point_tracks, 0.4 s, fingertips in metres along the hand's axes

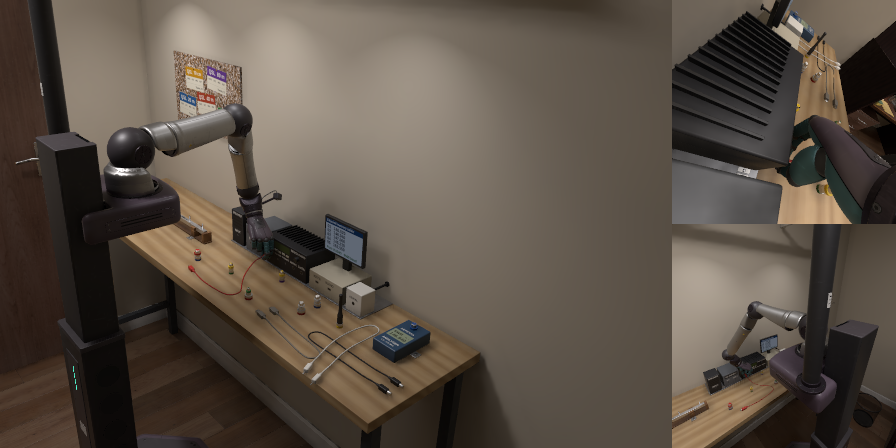R -248 105 2068, -6 87 48, 49 45 -75, 7, tips 14 39 123, 25 60 126, 6 61 125, -10 43 56, -22 42 51. Base. Camera 969, 4 -92 -40
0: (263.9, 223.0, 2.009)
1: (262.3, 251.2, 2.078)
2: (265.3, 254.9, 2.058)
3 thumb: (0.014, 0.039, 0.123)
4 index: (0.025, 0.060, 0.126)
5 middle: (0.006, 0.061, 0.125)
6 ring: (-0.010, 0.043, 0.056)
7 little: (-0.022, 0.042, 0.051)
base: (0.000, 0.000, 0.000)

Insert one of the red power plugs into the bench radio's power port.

0: (263.2, 223.2, 2.005)
1: (262.1, 251.8, 2.071)
2: (264.4, 254.6, 2.057)
3 thumb: (0.018, 0.063, 0.112)
4 index: (0.021, 0.044, 0.120)
5 middle: (0.006, 0.046, 0.118)
6 ring: (-0.011, 0.043, 0.056)
7 little: (-0.021, 0.041, 0.052)
